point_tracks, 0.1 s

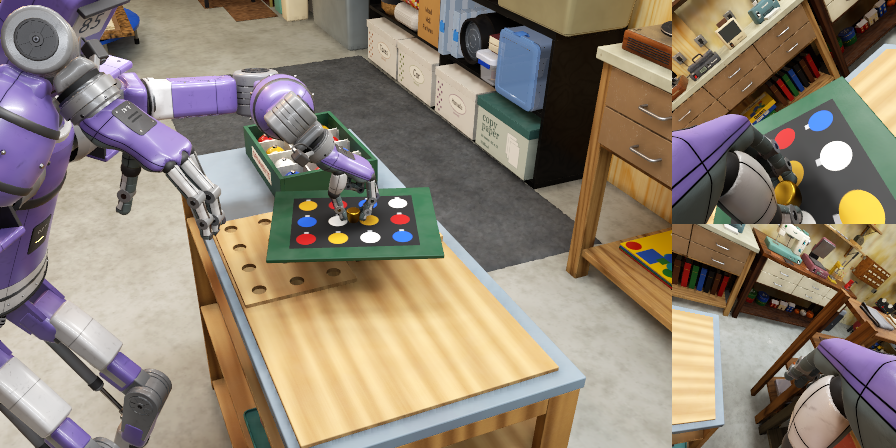R -191 -14 817, 2 85 53, 96 13 -25, 96, tips 15 -12 123, 21 106 124, 4 106 125, -13 107 122. L 33 -21 1319, 3 84 54, -98 13 -15, 17, tips 15 -28 124, 23 -61 125, 5 -60 125, -10 -42 56. Base. Camera 825, -2 -85 -53
0: (151.0, 113.6, 0.753)
1: (123.3, 204.4, 0.832)
2: (214.4, 217.4, 0.802)
3: (0.015, -0.012, 0.123)
4: (0.021, 0.106, 0.124)
5: (0.004, 0.106, 0.125)
6: (-0.013, 0.107, 0.122)
10: (352.2, 153.5, 1.254)
11: (343.2, 212.9, 1.316)
12: (362.9, 210.4, 1.322)
13: (0.015, -0.028, 0.124)
14: (0.023, -0.061, 0.125)
15: (0.005, -0.060, 0.125)
16: (-0.010, -0.042, 0.056)
base: (0.000, 0.000, 0.000)

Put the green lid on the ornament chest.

0: (150.5, 113.3, 0.753)
1: (122.8, 204.2, 0.832)
2: (213.8, 217.2, 0.802)
10: (344.8, 140.0, 1.299)
11: (339.7, 197.2, 1.363)
12: (351.5, 196.9, 1.363)
13: (0.016, -0.048, 0.118)
14: (0.022, -0.051, 0.121)
15: (0.005, -0.051, 0.121)
